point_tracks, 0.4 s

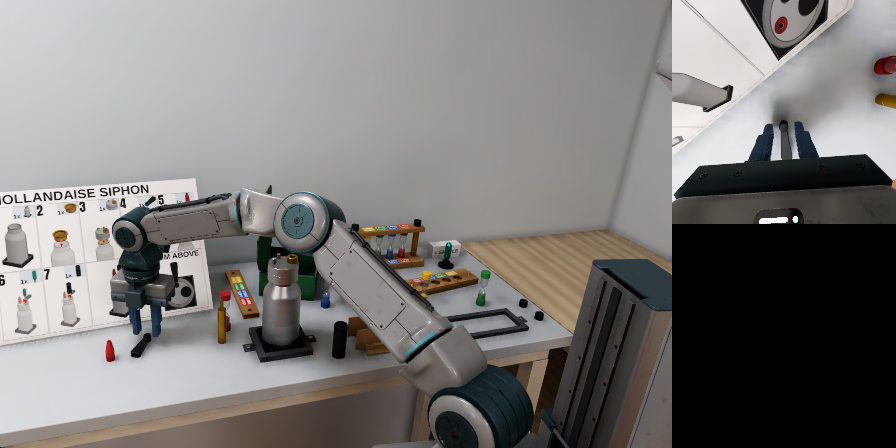R -382 211 1154, -6 90 43, 99 11 -8, 30. Base. Camera 689, 7 -92 -38
0: (141.0, 276.3, 1.103)
1: (134.0, 326.0, 1.156)
2: (157.8, 329.0, 1.152)
base: (0.000, 0.000, 0.000)

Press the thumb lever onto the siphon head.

0: (141.3, 282.9, 1.110)
1: (134.3, 332.0, 1.163)
2: (157.9, 335.0, 1.159)
